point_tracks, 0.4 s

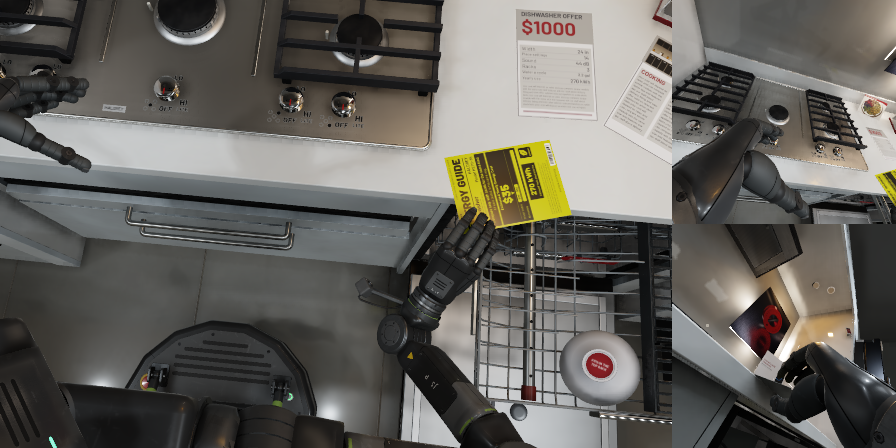R 222 -4 952, 55 -74 39, 12 -40 -91, 28, tips 15 25 124, 21 68 125, 4 68 126, -13 69 122, -27 71 110. L -319 -125 712, 76 11 64, 21 89 -40, 96, tips 15 12 123, 21 -106 124, 4 -106 125, -13 -107 122, -28 -104 102. Camera 1836, 1 -25 -97
0: (433.9, 276.6, 0.905)
1: (464.1, 226.5, 0.974)
2: (473.6, 214.8, 0.930)
3: (0.015, 0.025, 0.124)
4: (0.021, 0.068, 0.125)
5: (0.004, 0.068, 0.126)
6: (-0.013, 0.069, 0.122)
7: (-0.027, 0.071, 0.110)
10: (-35.4, 98.7, 0.635)
11: (79.8, 162.1, 0.689)
12: (76.6, 85.3, 0.735)
13: (0.015, 0.012, 0.123)
14: (0.021, -0.106, 0.124)
15: (0.004, -0.106, 0.125)
16: (-0.013, -0.107, 0.122)
17: (-0.028, -0.104, 0.102)

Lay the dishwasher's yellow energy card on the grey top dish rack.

0: (433.8, 276.8, 0.905)
1: (464.1, 226.6, 0.974)
2: (473.6, 214.8, 0.930)
3: (0.015, 0.025, 0.125)
4: (0.021, 0.068, 0.126)
7: (-0.027, 0.071, 0.109)
10: (-35.5, 98.9, 0.635)
11: (79.8, 162.3, 0.688)
12: (76.6, 85.4, 0.735)
